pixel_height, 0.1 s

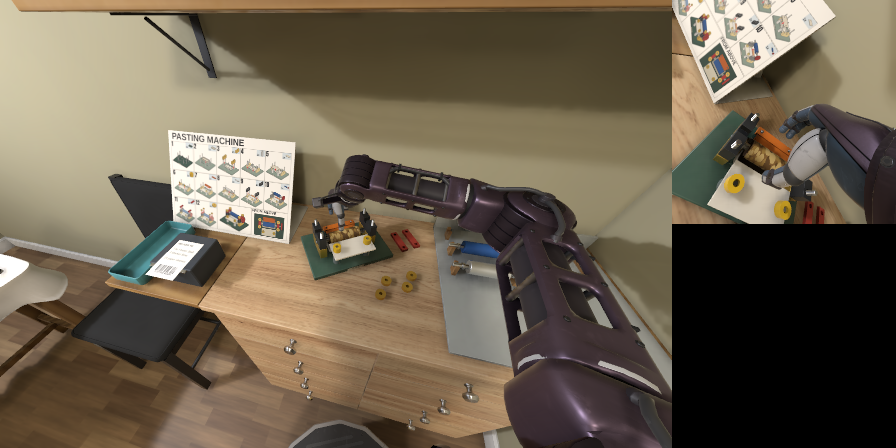R 3 388 439, 0 100 0, -27 0 96, 55, tips 12 6 104, 20 73 105, 5 73 105, -9 34 55, -18 33 50. Base. Camera 525, 0 68 73, 100 0 0

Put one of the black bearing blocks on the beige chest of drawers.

R323217136500495501499t500500500i500500500m500500500r500500499l500500500 B500500500
